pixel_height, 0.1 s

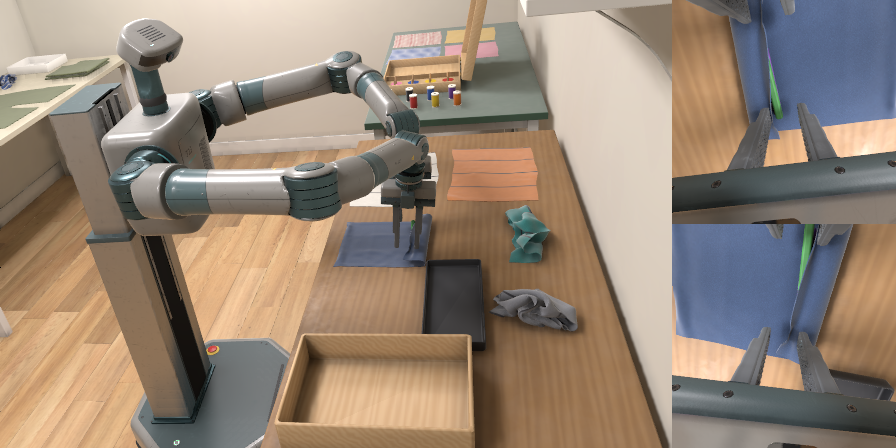R 68 852 1344, -10 99 2, 98 10 -15, 38. L 87 849 1471, -1 100 0, -99 -1 16, 38. Base. Camera 895, -7 50 86, 99 13 0

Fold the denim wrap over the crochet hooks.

R406241043500500500500 L408216043501500506500 B500500500
